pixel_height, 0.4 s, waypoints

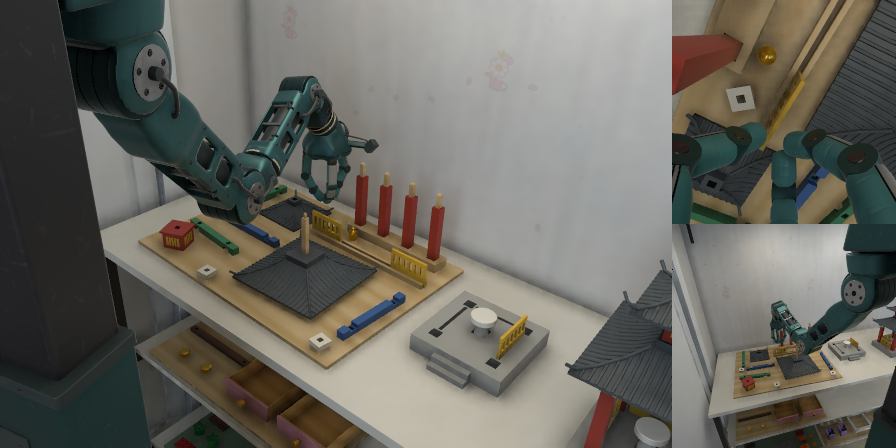R -8 615 1198, 0 100 0, -69 0 -72, 11, tips 0 -23 152, 7 4 152, -8 5 153. Base. Camera 732, 1 50 87, 100 -2 0

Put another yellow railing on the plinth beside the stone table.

R324204095501499500499t500501499i500500500m501499500 B500500500
